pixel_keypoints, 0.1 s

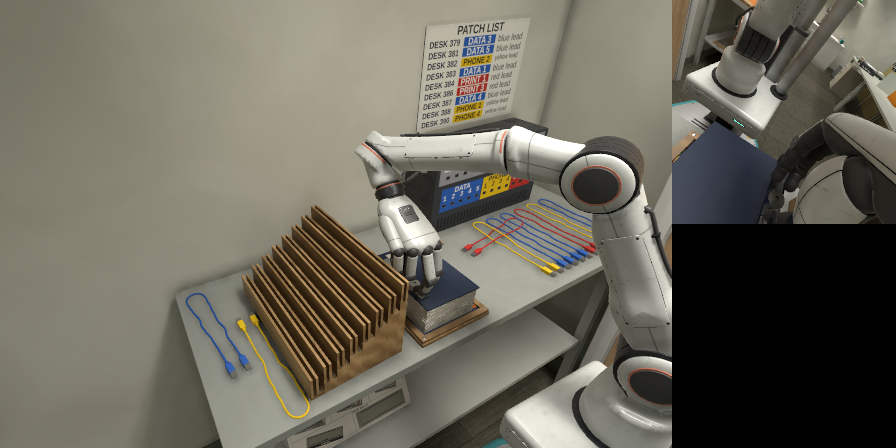R 179 123 895, 4 86 50, 44 44 -78, 33, tips 21 39 177, 33 93 178, 9 93 178, -14 59 91, -31 57 82. Base. Camera 705, -1 -85 -53

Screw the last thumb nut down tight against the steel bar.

R581511499568570499587587501t500500500i500500500m500500500r500499501l501500501 B500500500
